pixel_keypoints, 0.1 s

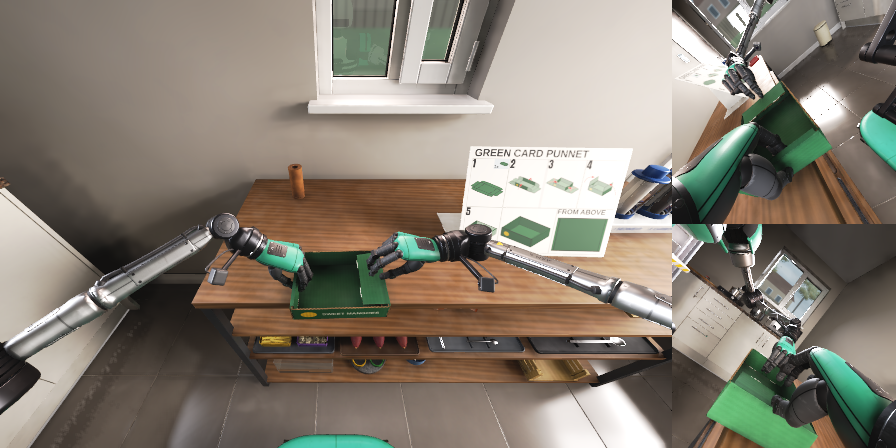R 102 113 523, -66 58 48, -75 -48 -46, 21, tips 17 32 123, 24 68 125, 6 68 125, -10 40 66, -21 39 59. L -100 151 553, 11 74 67, -99 8 7, 3, tips 15 -40 122, 23 -58 125, 9 -58 124, -10 -43 56, -22 -42 51. Base. Head 0 35. Camera 509, 0 -75 -67

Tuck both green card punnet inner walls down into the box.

R577533509550582527527568509t493469502i500500500m500500500r500500500l500500500 L446541503456589502462589502t501475488i497516493m495515492r500500499l500500500 B500500500
